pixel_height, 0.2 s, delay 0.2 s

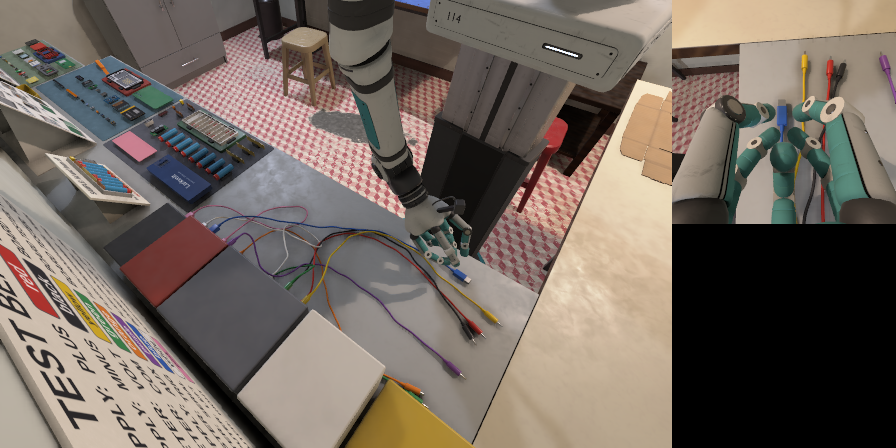R 238 616 363, 54 65 -54, -79 61 -5, 25, tips 0 -29 147, 27 -9 146, 7 10 147, 12 -17 93, -12 -4 146. Base. Camera 669, -2 80 60, 100 3 0

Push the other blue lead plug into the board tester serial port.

R449258043501499501500t500500500i500500500m500500500r500500500l500500500 B500500500
